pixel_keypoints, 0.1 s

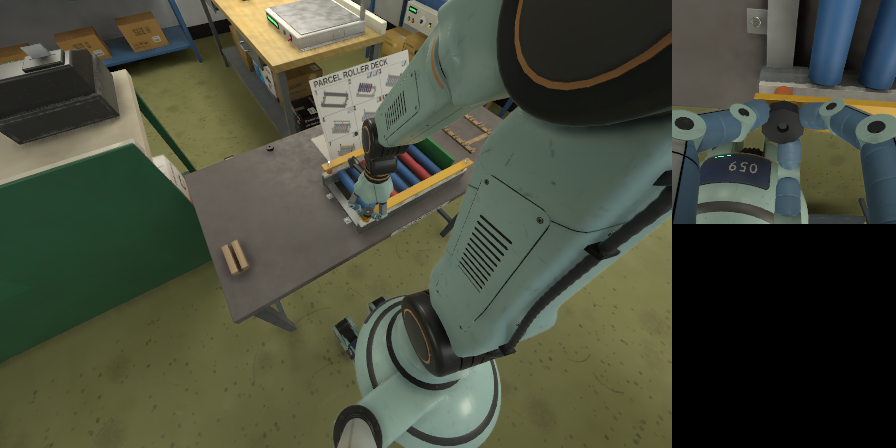R 93 -38 640, 0 50 87, 100 -8 4, 22, tips 0 -20 145, 15 11 145, -14 13 146. Base. Head -31 60. Camera 645, 0 -50 -87

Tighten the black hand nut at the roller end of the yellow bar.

R536437500526479499536478501t500516492i479491487m519480485 B500500500 E500500
